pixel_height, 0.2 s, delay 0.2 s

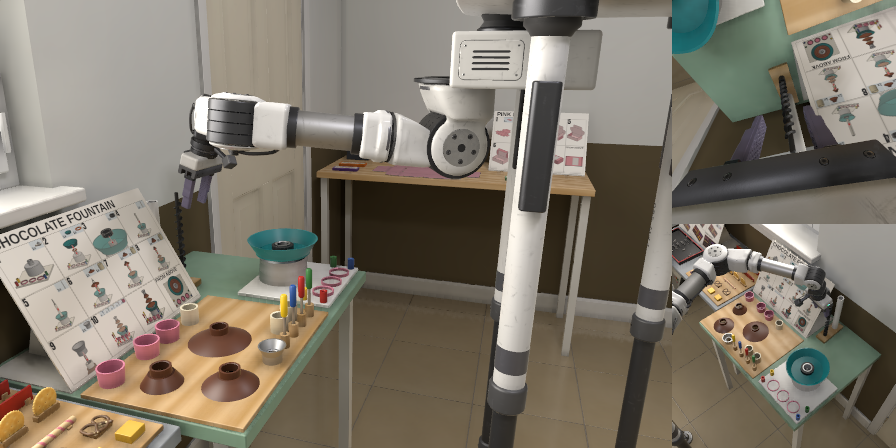R -341 329 1280, -27 96 9, -37 -2 -93, 52. Base. Camera 562, 0 29 96, 100 0 0

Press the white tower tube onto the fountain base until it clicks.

R164188253506483512496
